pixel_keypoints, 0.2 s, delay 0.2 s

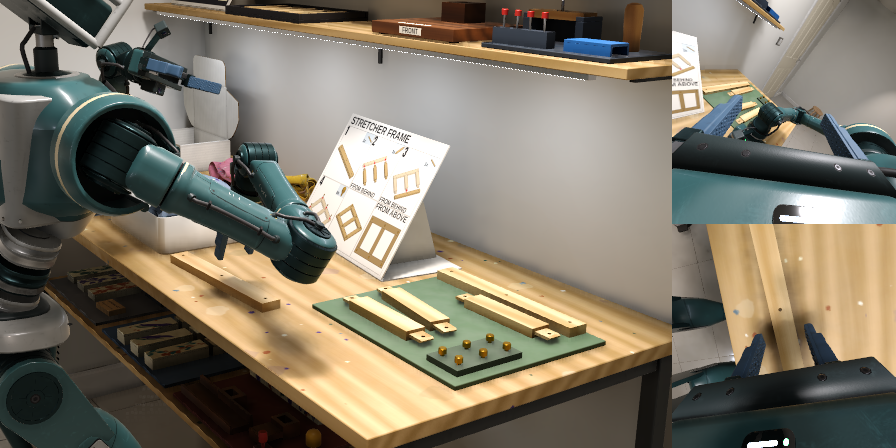R -194 49 1854, -25 79 56, 81 -15 57, 56. L -262 -269 1806, 83 27 -49, -47 -13 -87, 110. Base. Camera 1445, 1 -96 -28

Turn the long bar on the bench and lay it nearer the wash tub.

R411475502381555503415544502 L313266500 B500500500
